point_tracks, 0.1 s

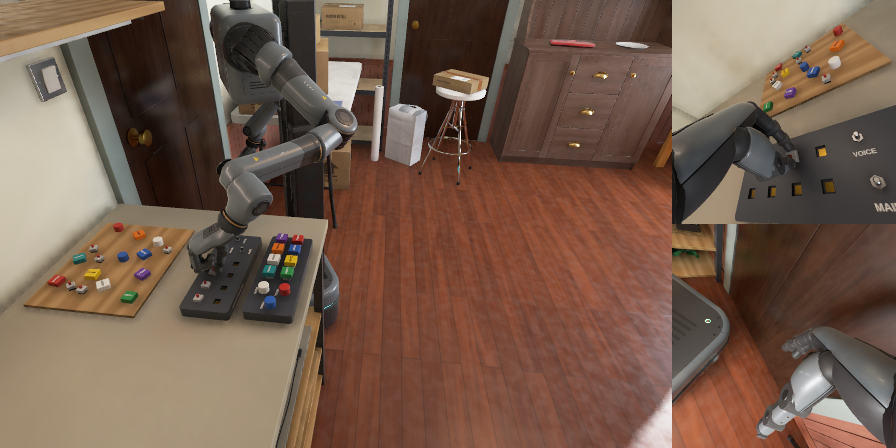R -402 -238 1885, 22 74 63, -90 40 -15, 96, tips 17 -13 122, 29 106 123, 6 107 125, -18 107 121. L -291 103 922, -5 82 57, 97 -9 22, 1, tips 16 -33 124, 24 -57 125, 6 -44 74, -13 -40 66. Base. Camera 1468, 1 -82 -58
0: (241.3, 151.6, 1.809)
1: (262.0, 168.5, 1.894)
2: (239.3, 177.8, 1.876)
3: (0.017, -0.013, 0.122)
4: (0.029, 0.106, 0.123)
5: (0.006, 0.107, 0.125)
6: (-0.018, 0.107, 0.121)
10: (203.1, 224.9, 0.854)
11: (215.0, 266.5, 0.925)
12: (205.6, 267.6, 0.920)
13: (0.016, -0.033, 0.124)
14: (0.024, -0.057, 0.125)
15: (0.006, -0.044, 0.074)
16: (-0.013, -0.040, 0.066)
base: (0.000, 0.000, 0.000)

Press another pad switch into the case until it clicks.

0: (241.3, 151.5, 1.810)
1: (262.1, 168.5, 1.895)
2: (239.3, 177.8, 1.877)
10: (202.2, 222.3, 0.852)
11: (213.7, 264.3, 0.922)
12: (204.8, 265.2, 0.918)
13: (0.016, -0.039, 0.122)
14: (0.025, -0.052, 0.124)
15: (0.006, -0.044, 0.072)
16: (-0.013, -0.040, 0.064)
